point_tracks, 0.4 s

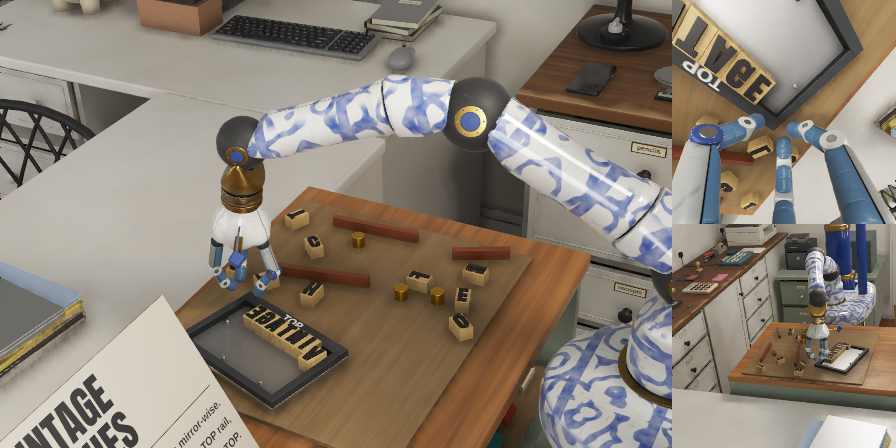R -147 85 1588, -7 78 62, -86 -36 35, 22, tips 0 -34 147, 11 6 147, -10 6 146. Base. Camera 988, -5 -84 -54
0: (240.3, 216.6, 1.514)
1: (250.3, 283.7, 1.581)
2: (227.5, 273.3, 1.596)
3: (0.000, -0.034, 0.147)
4: (0.011, 0.006, 0.147)
5: (-0.010, 0.006, 0.146)
base: (0.000, 0.000, 0.000)

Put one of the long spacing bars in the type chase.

0: (274.5, 202.3, 1.543)
1: (289.5, 263.5, 1.619)
2: (263.1, 268.8, 1.607)
4: (0.010, 0.006, 0.147)
